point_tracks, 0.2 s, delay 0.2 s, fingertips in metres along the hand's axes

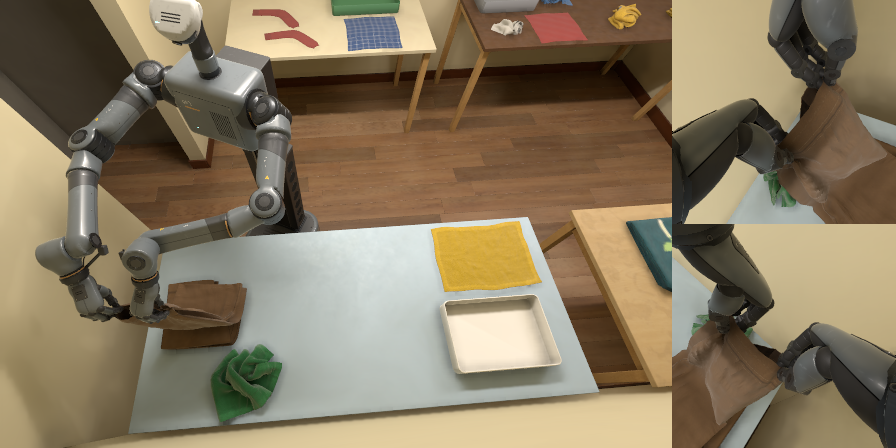R -654 247 953, 11 47 88, 30 83 -48, 0, tips 16 46 120, 24 54 124, 6 54 124, -13 50 121. L -538 259 969, 10 46 88, 30 -86 42, 1, tips 14 -35 124, 24 -51 125, 6 -54 127, -13 -48 121. Base. Camera 1329, 0 -47 -88
0: (83.1, 295.0, 0.848)
1: (115.5, 302.7, 0.958)
2: (115.3, 309.1, 0.948)
3 thumb: (0.016, 0.046, 0.120)
4 index: (0.024, 0.054, 0.124)
5 middle: (0.006, 0.054, 0.124)
6 ring: (-0.013, 0.050, 0.121)
10: (130.9, 298.5, 0.863)
11: (159.1, 305.3, 0.973)
12: (155.3, 312.1, 0.964)
13 thumb: (0.014, -0.035, 0.124)
14 index: (0.024, -0.051, 0.125)
15 middle: (0.006, -0.054, 0.127)
16 ring: (-0.013, -0.048, 0.121)
base: (0.000, 0.000, 0.000)

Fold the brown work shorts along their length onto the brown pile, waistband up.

0: (83.3, 294.4, 0.848)
1: (115.6, 302.2, 0.958)
2: (115.4, 308.6, 0.948)
3 thumb: (0.021, 0.068, 0.109)
4 index: (0.022, 0.037, 0.116)
5 middle: (0.006, 0.047, 0.120)
6 ring: (-0.013, 0.051, 0.121)
10: (131.0, 298.0, 0.863)
11: (159.1, 305.1, 0.972)
12: (155.6, 311.5, 0.964)
13 thumb: (0.021, -0.071, 0.107)
14 index: (0.022, -0.029, 0.114)
15 middle: (0.006, -0.040, 0.119)
base: (0.000, 0.000, -0.001)
